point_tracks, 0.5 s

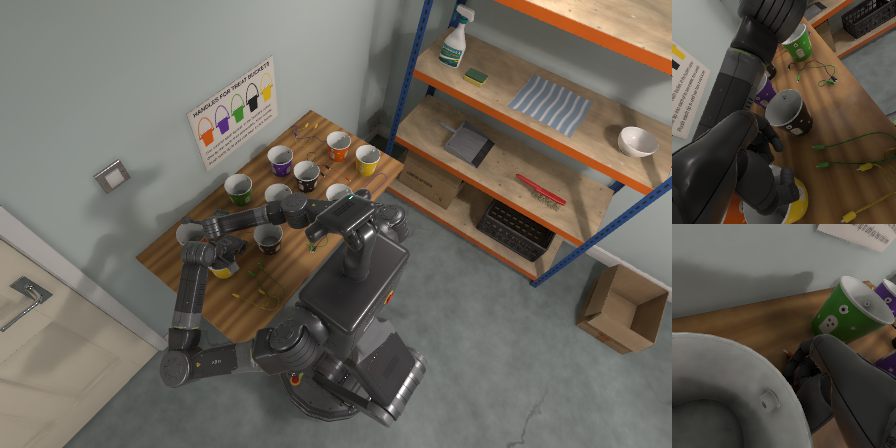R -473 16 1532, -23 49 84, 11 -85 52, 11, tips 17 28 107, 17 66 108, 6 43 74, -10 40 66, -22 39 60. L -330 117 1284, -2 54 84, -45 75 -49, 11, tips 17 -28 107, 17 -66 108, 6 -43 74, -10 -40 66, -21 -39 60. Base. Camera 2143, 7 -52 -85
0: (216.6, 211.6, 1.431)
1: (216.4, 230.2, 1.524)
2: (218.5, 223.6, 1.540)
3: (0.017, 0.028, 0.107)
4: (0.017, 0.066, 0.108)
5: (0.006, 0.043, 0.074)
6: (-0.010, 0.040, 0.066)
7: (-0.022, 0.039, 0.060)
10: (229.4, 239.9, 1.183)
11: (234.4, 261.4, 1.277)
12: (239.8, 254.1, 1.292)
13: (0.017, -0.028, 0.107)
14: (0.017, -0.066, 0.108)
15: (0.006, -0.043, 0.074)
16: (-0.010, -0.040, 0.066)
17: (-0.021, -0.039, 0.060)
base: (0.000, 0.000, 0.000)

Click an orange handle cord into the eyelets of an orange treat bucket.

0: (216.6, 211.5, 1.431)
1: (216.6, 229.4, 1.525)
2: (218.3, 224.3, 1.538)
3: (0.017, 0.033, 0.107)
4: (0.017, 0.060, 0.108)
7: (-0.021, 0.039, 0.060)
17: (-0.021, -0.039, 0.059)
